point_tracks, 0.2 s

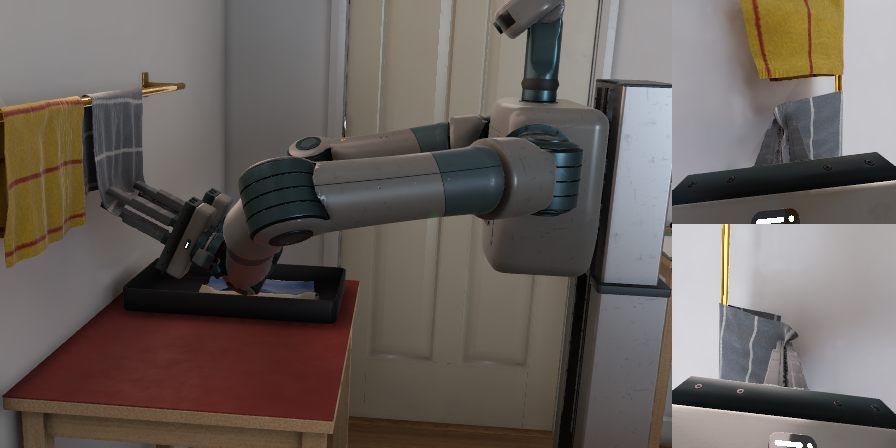R -372 -64 1430, -89 -46 -1, -45 86 25, 3. L -379 -42 1277, -89 -46 -1, 45 -86 -24, 13. Base. Camera 539, 3 -97 -23
0: (195.1, 218.7, 1.431)
1: (141.4, 184.0, 1.427)
2: (136.7, 194.6, 1.433)
10: (174.3, 231.1, 1.278)
11: (115.1, 189.8, 1.273)
12: (107.7, 206.6, 1.281)
base: (0.000, 0.000, 0.000)

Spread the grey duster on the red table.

0: (195.1, 218.9, 1.430)
1: (141.1, 184.7, 1.427)
2: (136.9, 194.2, 1.432)
10: (176.1, 234.2, 1.279)
11: (116.3, 194.6, 1.275)
12: (110.3, 208.2, 1.282)
